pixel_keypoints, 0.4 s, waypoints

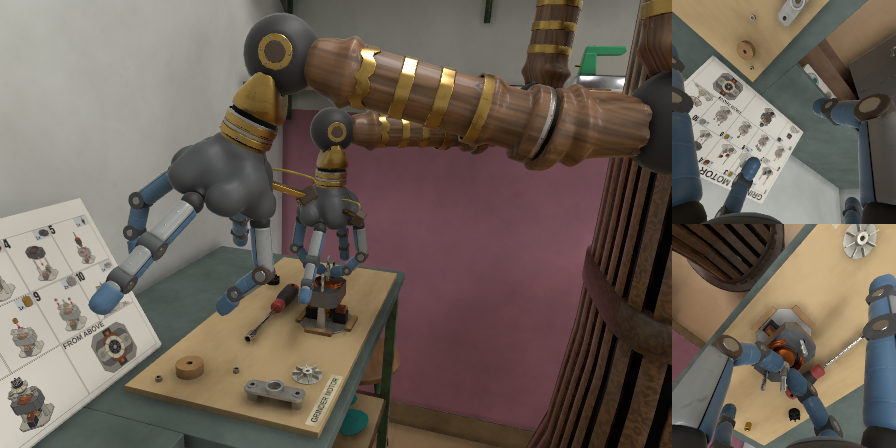R -16 100 953, -4 96 27, -96 -11 27, 10, tips 0 -15 163, 133 0 169, 0 15 162, -121 0 174. L -185 61 582, -46 85 26, 86 50 -13, 105, tips 0 62 179, 146 0 158, 0 -63 179, -146 0 158. Base. Camera 471, 4 -96 -27

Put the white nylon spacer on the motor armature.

R493494502495581504486579501t500503498i500500500m499495498r500500500 L386444501392615499305532502t500499500i500500500m500500500r500500500 B500500500
